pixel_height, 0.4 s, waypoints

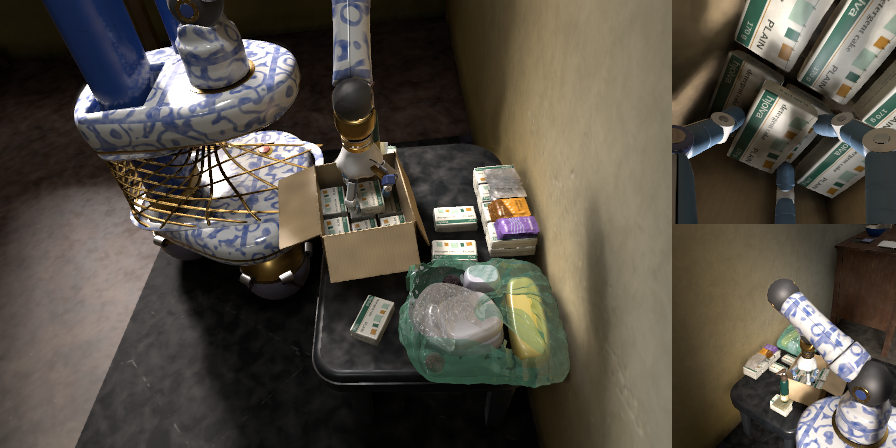R -38 722 786, -2 100 9, -99 -1 -10, 65, tips 0 -48 147, 31 20 146, -31 20 146. Base. Camera 777, -10 71 70, 99 13 0

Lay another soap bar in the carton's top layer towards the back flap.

R362193057510502487508t500501500i502499501m498499501 B500500500
